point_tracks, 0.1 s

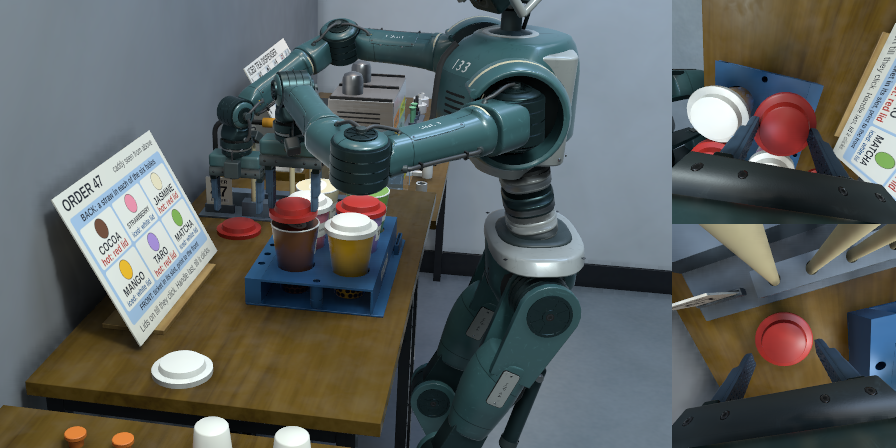R -211 -39 1967, -1 92 38, 98 8 -17, 83. L -77 -39 1639, -1 92 38, -98 -8 17, 67. Base. Camera 769, 1 -93 -38
0: (235.8, 152.0, 1.921)
1: (214.6, 202.9, 1.976)
2: (260.4, 206.8, 1.958)
10: (292.0, 137.4, 1.593)
11: (268.9, 199.4, 1.646)
12: (315.9, 203.3, 1.631)
base: (0.000, 0.000, 0.000)

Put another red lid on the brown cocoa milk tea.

0: (235.8, 152.0, 1.921)
1: (214.6, 203.0, 1.976)
2: (260.4, 206.8, 1.958)
10: (293.5, 140.0, 1.613)
11: (270.7, 201.2, 1.666)
12: (316.6, 205.2, 1.651)
